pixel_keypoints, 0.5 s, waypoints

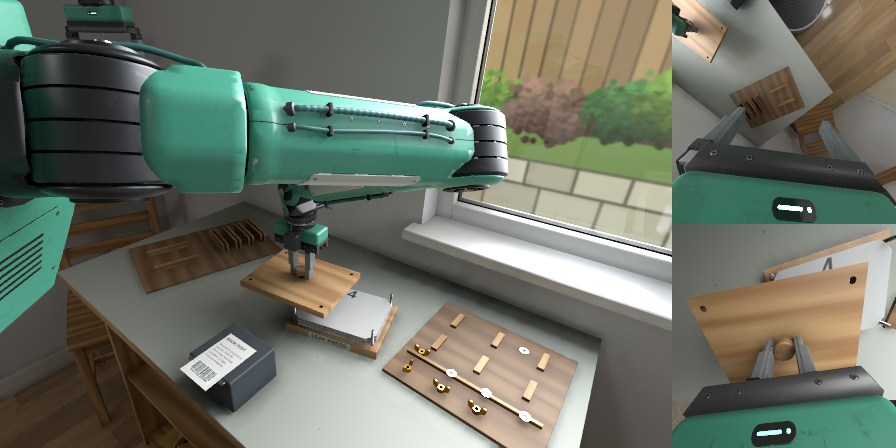R -79 109 865, -3 90 44, 87 23 -42, 29. L -471 -321 794, -2 90 44, -100 -1 -2, 110. Base. Camera 614, 1 -90 -45

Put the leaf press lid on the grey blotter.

R504531456498599451507603466 L263174500247271500308273500 B500500500
